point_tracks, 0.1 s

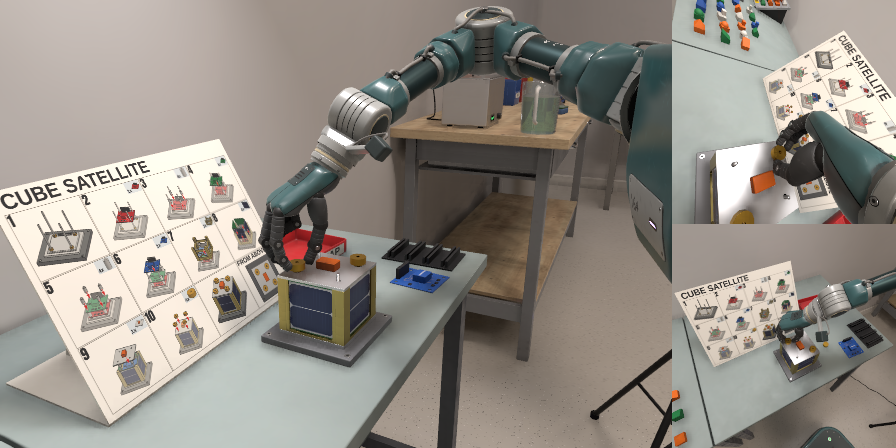R -55 50 792, 1 95 31, -93 12 -36, 21, tips 14 30 124, 24 66 125, 6 66 126, -10 43 56, -22 42 51. Base. Camera 420, -1 -95 -31
0: (294.6, 176.9, 0.755)
1: (310.2, 255.0, 0.800)
2: (283.7, 259.1, 0.785)
3: (0.014, 0.030, 0.124)
4: (0.024, 0.066, 0.125)
5: (0.006, 0.066, 0.126)
6: (-0.010, 0.043, 0.056)
7: (-0.022, 0.042, 0.051)
base: (0.000, 0.000, 0.000)

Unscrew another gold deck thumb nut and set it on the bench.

0: (294.0, 176.7, 0.754)
1: (309.9, 256.7, 0.792)
2: (283.2, 257.2, 0.791)
3: (0.014, 0.031, 0.124)
4: (0.023, 0.063, 0.125)
5: (0.006, 0.067, 0.125)
7: (-0.021, 0.041, 0.052)
